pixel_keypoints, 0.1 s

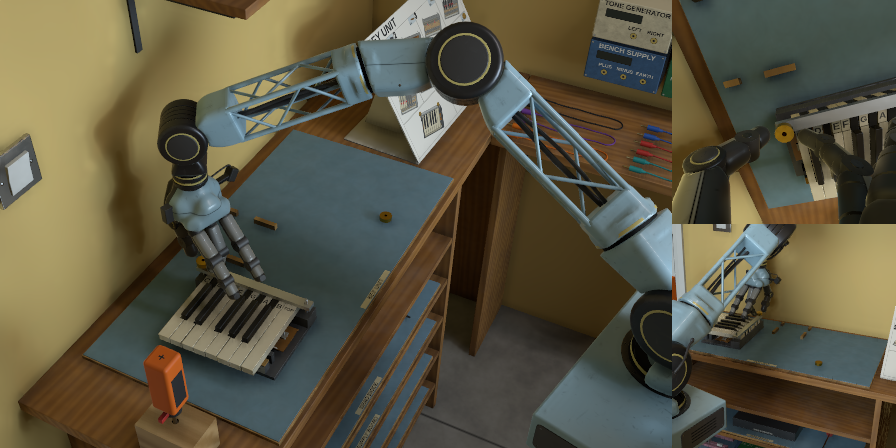R -246 57 1634, 0 74 67, 72 46 -52, 35, tips 0 -30 176, 30 124 158, 0 28 178, -30 124 157. Camera 1223, 0 -75 -67

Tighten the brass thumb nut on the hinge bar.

R359473501353542497377551506t500500500i500501499m500500500r500500501
